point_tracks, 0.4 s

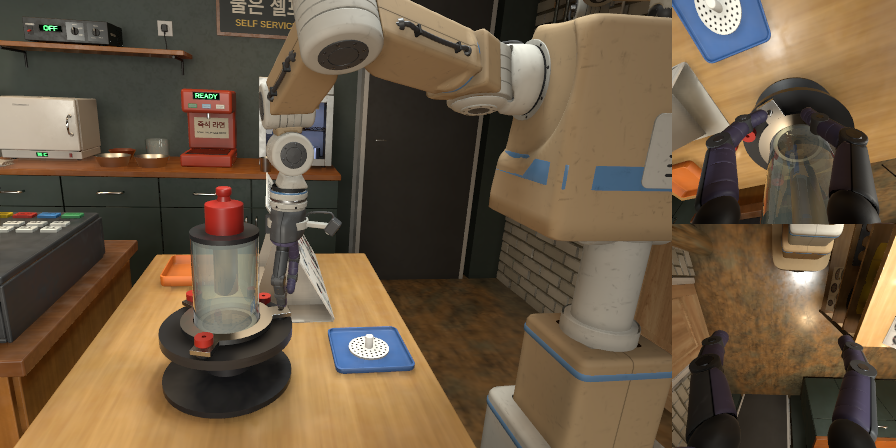R 587 -278 1092, -4 96 27, -99 0 -14, 126, tips 0 -74 146, 0 74 147. L -84 115 747, -5 96 27, -15 26 -95, 39, tips 0 28 146, 0 -27 147. Base. Camera 480, 4 -96 -27
0: (581.0, 59.4, 1.060)
1: (598.6, 111.9, 1.102)
2: (544.5, 109.7, 1.082)
3: (0.000, -0.074, 0.146)
4: (0.000, 0.074, 0.147)
10: (287.0, 222.9, 0.714)
11: (280.8, 298.3, 0.719)
12: (289.7, 284.0, 0.775)
13: (0.000, 0.028, 0.146)
14: (0.000, -0.027, 0.147)
base: (0.000, 0.000, 0.000)

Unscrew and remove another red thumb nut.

0: (581.0, 59.4, 1.060)
1: (598.5, 111.9, 1.103)
2: (544.5, 109.7, 1.082)
10: (273.9, 233.3, 0.658)
11: (256.4, 310.9, 0.673)
12: (289.7, 302.1, 0.707)
